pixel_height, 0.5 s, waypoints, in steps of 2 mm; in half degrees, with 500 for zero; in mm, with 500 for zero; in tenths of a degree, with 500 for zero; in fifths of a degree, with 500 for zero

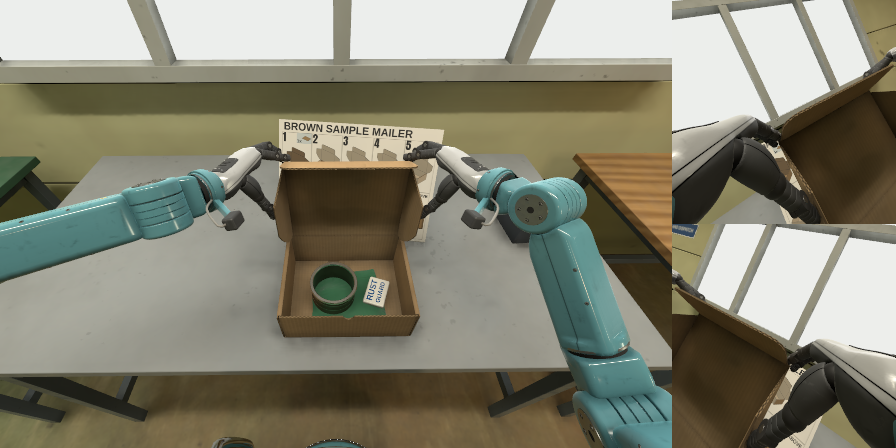R 158 370 435, -46 80 39, -18 -51 84, 96, tips 18 -12 123, 21 106 124, 4 106 125. L -114 369 432, 46 80 39, -16 51 -84, 96, tips 17 11 123, 21 -105 124, 4 -106 125. Base. Head 0 48. Camera 1467, 0 74 67, 100 0 0

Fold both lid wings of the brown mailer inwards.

R404186545479480506499t501501500i500500500m500500500 L288186546481519493500t502500500i500500501m500500500 B500500500
